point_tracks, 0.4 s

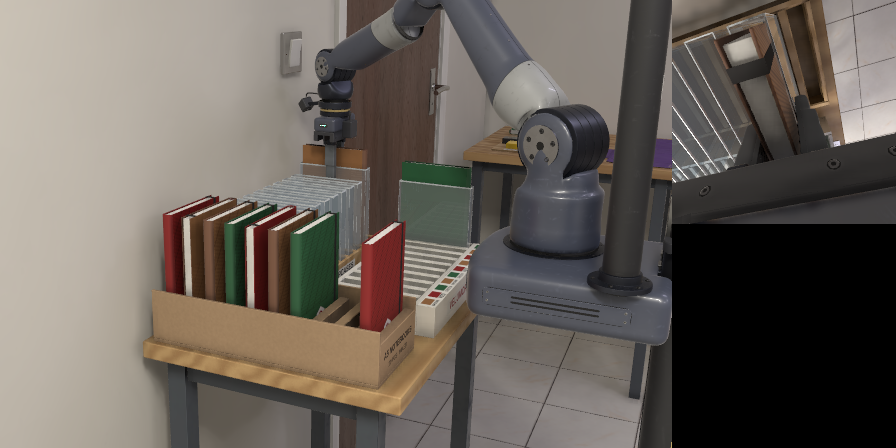R -4 -112 1769, -1 96 27, 41 -24 88, 23. Base. Camera 564, 2 -96 -28
0: (334.0, 114.6, 1.737)
1: (329.0, 172.5, 1.750)
2: (337.4, 168.7, 1.788)
base: (0.000, 0.000, 0.000)

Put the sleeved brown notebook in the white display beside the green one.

0: (354.8, 91.3, 1.702)
1: (349.7, 150.5, 1.717)
2: (357.4, 147.3, 1.753)
